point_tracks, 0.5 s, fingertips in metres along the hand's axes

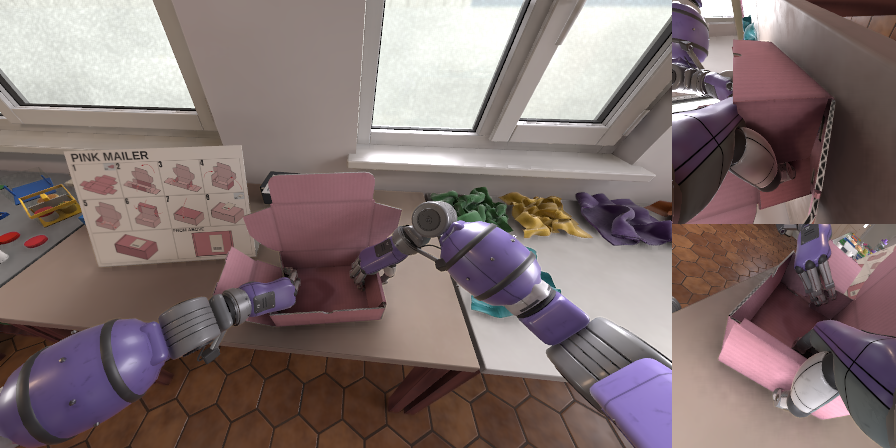R 95 149 553, 5 73 68, -100 6 0, 23, tips 15 39 122, 21 76 125, 4 76 125, -12 75 122. L -121 138 542, 0 -18 98, -100 0 0, 0, tips 14 -37 124, 21 -50 125, 5 -49 125, -13 -47 121. Base. Head 0 43. Camera 1307, 0 -73 -68
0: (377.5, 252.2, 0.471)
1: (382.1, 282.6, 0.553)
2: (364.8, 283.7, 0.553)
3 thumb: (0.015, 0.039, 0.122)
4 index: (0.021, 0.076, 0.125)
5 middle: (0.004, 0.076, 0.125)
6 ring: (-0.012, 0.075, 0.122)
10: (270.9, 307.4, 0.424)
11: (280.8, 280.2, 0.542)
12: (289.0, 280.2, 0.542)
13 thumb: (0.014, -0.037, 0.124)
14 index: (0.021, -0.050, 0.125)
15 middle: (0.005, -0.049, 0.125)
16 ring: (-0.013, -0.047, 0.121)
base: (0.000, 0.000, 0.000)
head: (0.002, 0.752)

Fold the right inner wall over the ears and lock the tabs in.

0: (376.9, 252.7, 0.473)
1: (382.3, 283.1, 0.555)
2: (363.5, 284.3, 0.555)
3 thumb: (0.015, 0.035, 0.123)
4 index: (0.021, 0.071, 0.125)
5 middle: (0.004, 0.075, 0.124)
6 ring: (-0.012, 0.073, 0.121)
10: (271.1, 307.9, 0.427)
11: (280.7, 280.6, 0.545)
12: (288.9, 280.6, 0.545)
13 thumb: (0.017, -0.068, 0.108)
14 index: (0.019, -0.027, 0.113)
15 middle: (0.005, -0.043, 0.121)
16 ring: (-0.012, -0.045, 0.120)
